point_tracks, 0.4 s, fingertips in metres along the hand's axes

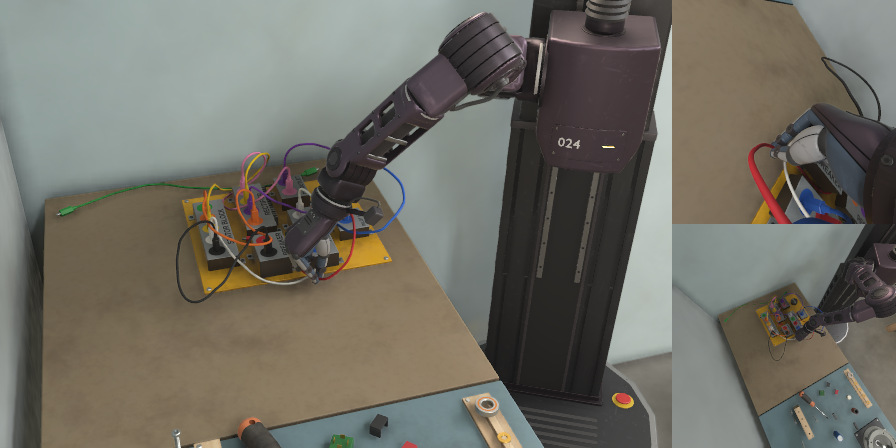R -35 82 1344, 13 74 66, -90 37 -24, 0, tips 15 34 105, 20 41 105, 5 37 53, -8 36 47, -18 35 43. Base. Camera 829, -1 -84 -55
0: (301.7, 218.2, 1.265)
1: (318.9, 271.6, 1.347)
2: (307.6, 276.4, 1.342)
3 thumb: (0.015, 0.034, 0.105)
4 index: (0.020, 0.041, 0.105)
5 middle: (0.005, 0.037, 0.053)
6 ring: (-0.008, 0.036, 0.047)
7 little: (-0.018, 0.035, 0.043)
base: (0.000, 0.000, 0.000)

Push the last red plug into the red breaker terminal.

0: (306.0, 197.2, 1.236)
1: (320.1, 254.0, 1.317)
2: (308.7, 258.7, 1.312)
3 thumb: (0.014, 0.048, 0.100)
4 index: (0.016, 0.030, 0.100)
7 little: (-0.018, 0.034, 0.043)
